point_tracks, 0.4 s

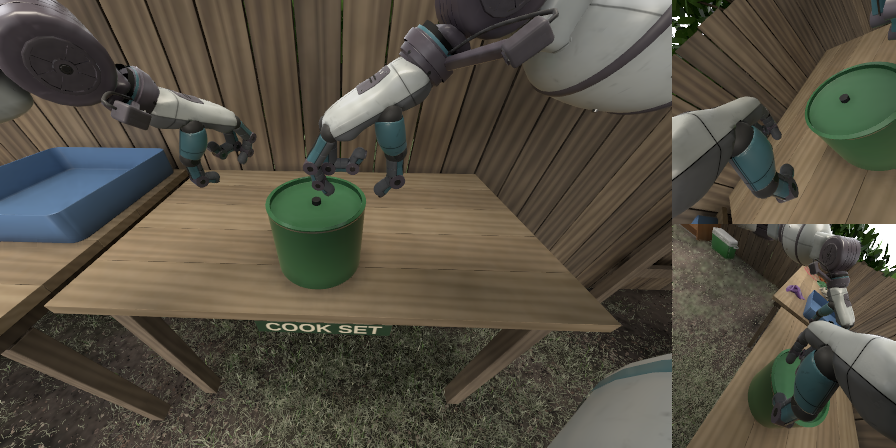R 28 -53 348, 0 74 68, -100 -2 2, 37, tips 21 18 142, 22 98 144, 9 54 93. L -217 -109 456, -5 60 80, -55 65 -53, 31, tips 24 -23 136, 24 -94 137, 9 -54 93. Base. Head -28 39. Camera 440, 0 -78 -63
0: (359.0, 104.7, 0.267)
1: (371.7, 189.5, 0.348)
2: (334.7, 188.8, 0.349)
3: (0.021, 0.018, 0.142)
4: (0.022, 0.098, 0.144)
5: (0.009, 0.054, 0.093)
10: (203.7, 110.7, 0.361)
11: (218.1, 176.4, 0.443)
12: (237.9, 163.3, 0.470)
13: (0.024, -0.023, 0.136)
14: (0.024, -0.094, 0.137)
15: (0.009, -0.054, 0.093)
base: (0.000, 0.000, 0.000)
head: (-0.490, 0.684)

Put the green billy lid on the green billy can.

0: (366.6, 102.7, 0.256)
1: (378.6, 191.1, 0.335)
2: (339.9, 190.6, 0.337)
3: (0.021, 0.018, 0.144)
5: (0.009, 0.054, 0.092)
10: (203.5, 110.9, 0.361)
11: (217.8, 176.6, 0.443)
12: (237.7, 163.5, 0.470)
head: (-0.488, 0.684)
